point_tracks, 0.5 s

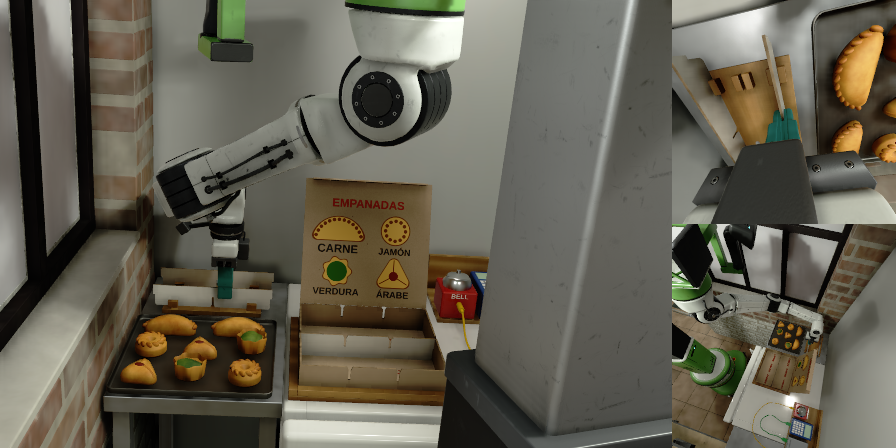R -227 138 1543, -7 94 33, 4 34 -94, 2. Base. Camera 696, 7 -94 -33
0: (225.5, 235.8, 1.503)
1: (224.7, 288.4, 1.553)
2: (223.6, 292.9, 1.532)
base: (0.000, 0.000, 0.000)

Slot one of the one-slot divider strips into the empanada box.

0: (226.0, 220.2, 1.491)
1: (225.1, 273.6, 1.542)
2: (224.1, 278.2, 1.520)
